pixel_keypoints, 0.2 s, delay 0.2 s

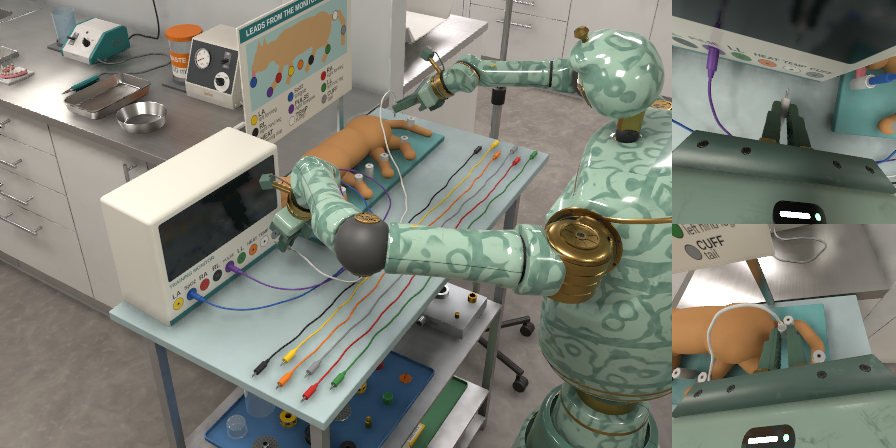R 164 -306 1967, -74 29 60, 40 -54 75, 10. L -103 39 1555, -31 58 75, 61 -48 63, 10. Base. Camera 1003, -2 -81 -58

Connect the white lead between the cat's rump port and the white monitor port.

R599297501560327503563321499 L465474501452523499445530503 B500500500
